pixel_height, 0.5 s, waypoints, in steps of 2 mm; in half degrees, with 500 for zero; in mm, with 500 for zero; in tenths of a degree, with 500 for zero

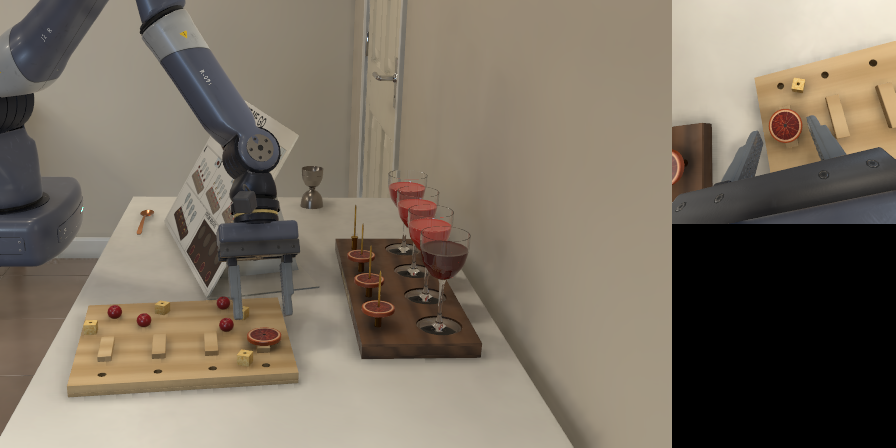R -88 465 1043, 12 87 -48, -97 0 -23, 58. Base. Camera 1348, 1 31 95, 100 -3 0

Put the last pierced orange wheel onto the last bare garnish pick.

R262309441500500500500 B500500500
